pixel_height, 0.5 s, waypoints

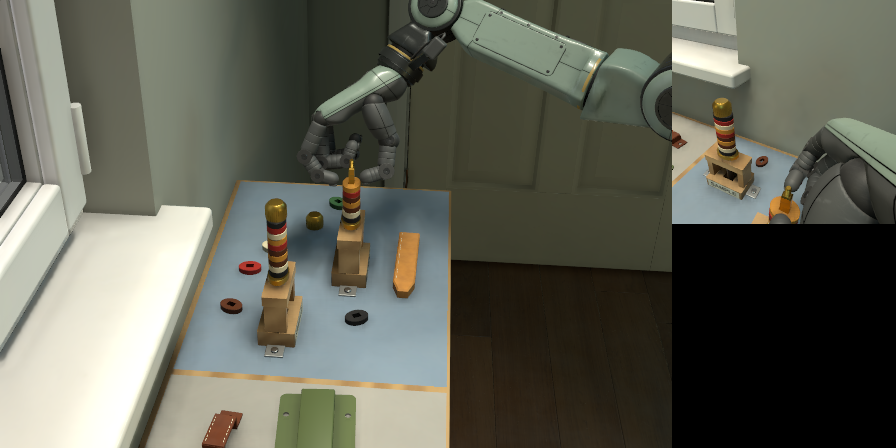R 17 674 1136, 2 88 -48, -100 3 2, 14, tips 22 33 129, 23 79 130, 8 52 88, -13 48 78. Camera 813, 0 54 84, 100 0 0

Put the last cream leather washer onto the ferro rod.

R345181134499488501502t500498500i500502500m500500501r500500501
